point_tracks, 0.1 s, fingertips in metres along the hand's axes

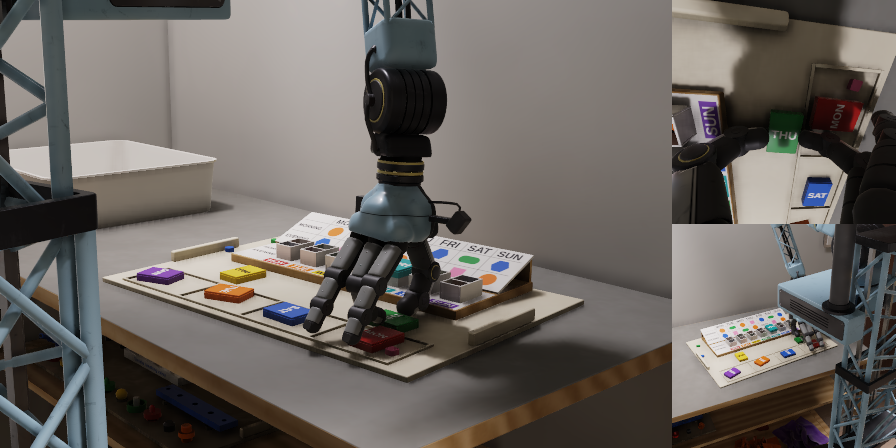R 71 121 1213, -5 99 16, -66 9 -75, 34, tips 0 -30 158, 30 115 164, 0 28 160, -30 118 163. Camera 1199, 0 -98 -22
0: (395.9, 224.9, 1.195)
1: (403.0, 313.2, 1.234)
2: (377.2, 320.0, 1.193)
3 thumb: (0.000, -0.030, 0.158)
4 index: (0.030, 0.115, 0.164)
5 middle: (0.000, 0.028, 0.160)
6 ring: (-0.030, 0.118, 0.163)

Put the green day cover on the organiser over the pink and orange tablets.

0: (396.0, 225.0, 1.195)
1: (399.6, 314.2, 1.228)
2: (380.9, 319.1, 1.199)
3 thumb: (0.000, -0.029, 0.157)
4 index: (0.030, 0.112, 0.167)
5 middle: (0.000, 0.025, 0.159)
6 ring: (-0.030, 0.114, 0.166)
